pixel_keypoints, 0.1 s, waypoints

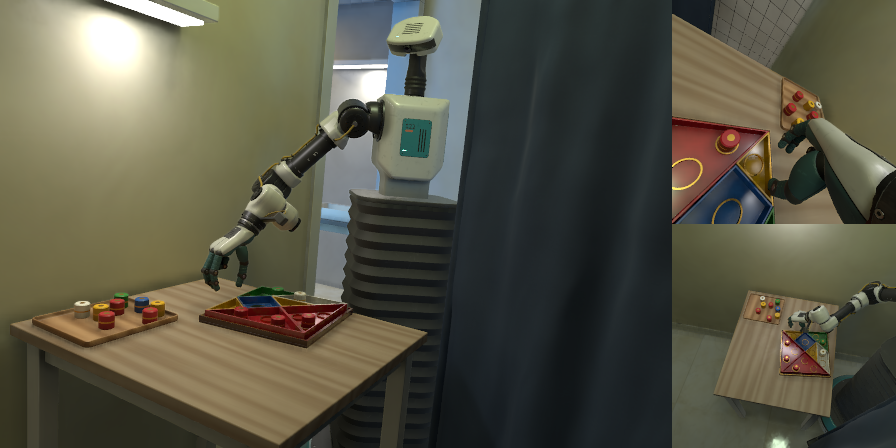R -262 142 1206, -8 99 14, -78 2 -62, 46, tips 15 16 124, 24 77 126, 6 77 125, -10 41 65, -22 39 59. Base. Camera 1206, 9 -99 -14

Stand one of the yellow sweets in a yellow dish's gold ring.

R369515470380588472350591468t500500500i500501500m500499500r500500500l500500499 B500499500
